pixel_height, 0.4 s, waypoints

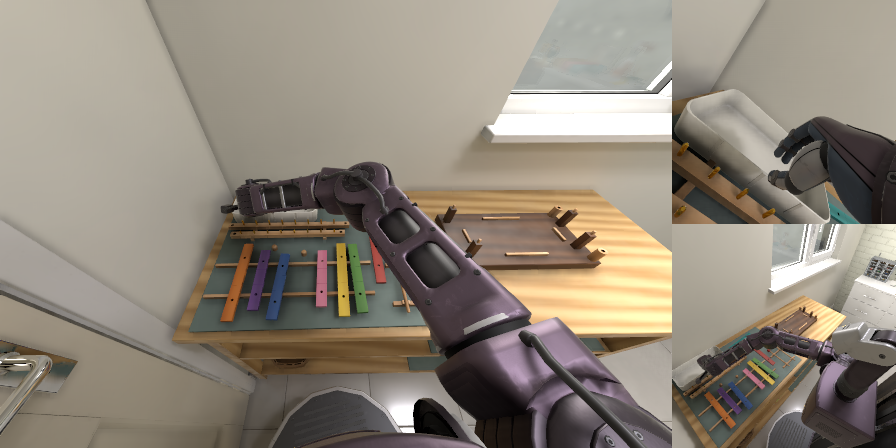R -192 465 502, 0 97 26, -2 -26 97, 16, tips 13 25 105, 20 53 105, 5 54 105, -9 34 56, -18 33 50. Base. Head -13 47. Camera 552, 0 74 68, 100 0 0

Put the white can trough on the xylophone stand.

R272205087500500500499t500500500i500500501m500500500r500500500l500500500 B499499499
